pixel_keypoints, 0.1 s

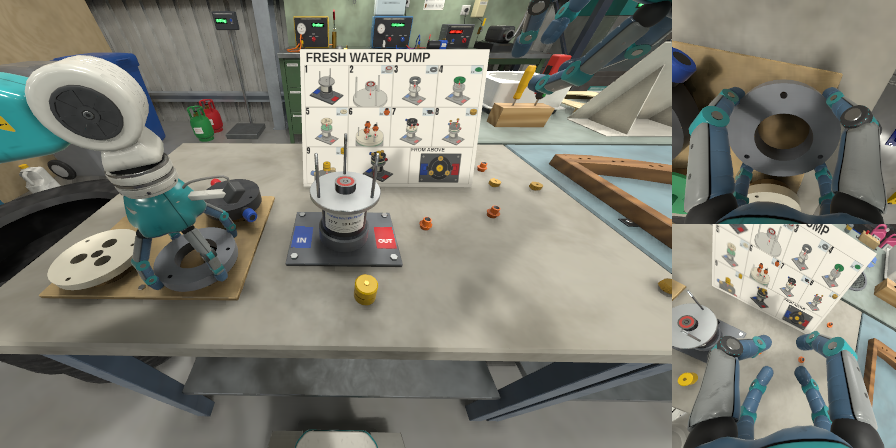R 220 -174 231, -10 5 99, 94 32 7, 40, tips 0 -27 123, 27 0 123, 0 27 123, -27 0 123. L -217 47 350, 0 74 67, 81 39 -43, 108, tips 0 60 125, 61 0 125, 0 -61 125, -60 0 125. Base. Head 1 42. Camera 314, 0 -74 -67

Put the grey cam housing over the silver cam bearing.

R905075501683230500738265501t500501500i500500500m500500500r500500500 L318444495381567505343519487t500469499i452500494m500548494r546500494 B500500500
